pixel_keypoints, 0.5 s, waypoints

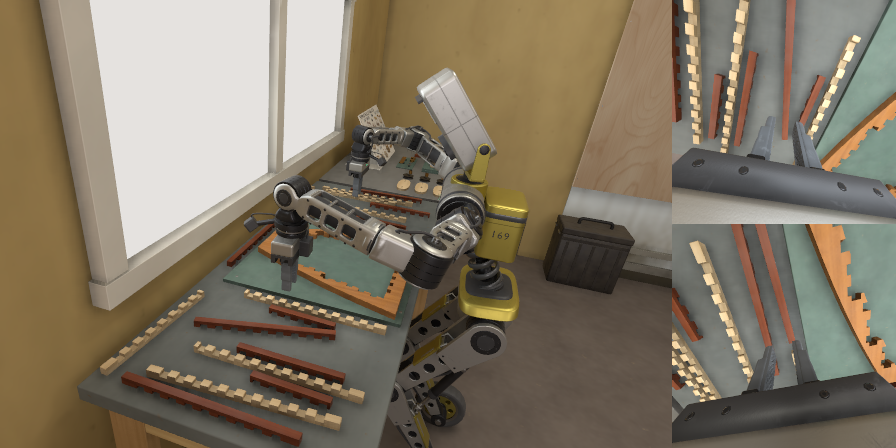R 76 -116 1544, -8 90 42, -32 37 -87, 24. L -103 126 937, -8 90 43, 24 -40 88, 25. Base. Camera 670, 8 -90 -42

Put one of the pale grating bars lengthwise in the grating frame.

R524416588523457584520463587 L438584396440650404431670399 B500500500
